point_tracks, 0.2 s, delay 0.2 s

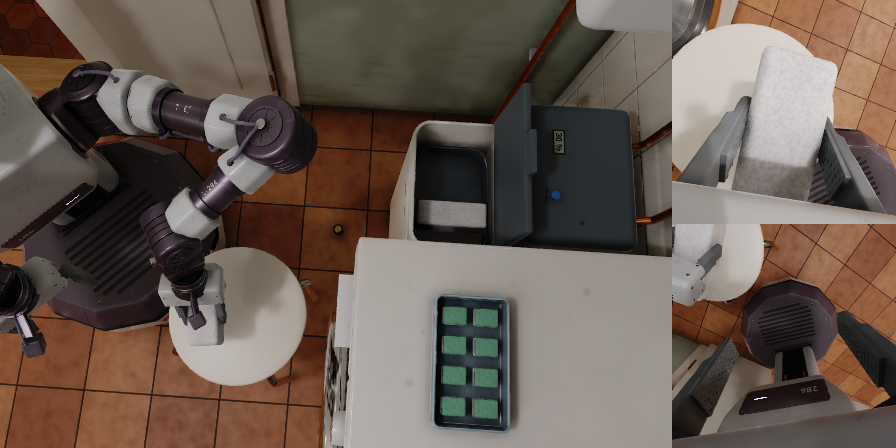R -446 126 903, 0 23 97, -75 64 -15, 104. L -259 188 1111, 2 63 78, -100 5 -1, 60. Camera 1709, 0 -23 -97
0: (17.2, 293.3, 0.787)
1: (89.9, 276.2, 0.913)
2: (26.3, 327.1, 0.894)
10: (191.1, 285.1, 1.018)
11: (184.4, 319.0, 1.110)
12: (224.7, 317.0, 1.111)

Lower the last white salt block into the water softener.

0: (17.5, 293.0, 0.787)
1: (90.1, 275.9, 0.913)
2: (26.5, 326.8, 0.894)
10: (223.8, 260.0, 0.999)
11: (223.2, 299.5, 1.090)
12: (258.1, 289.6, 1.094)
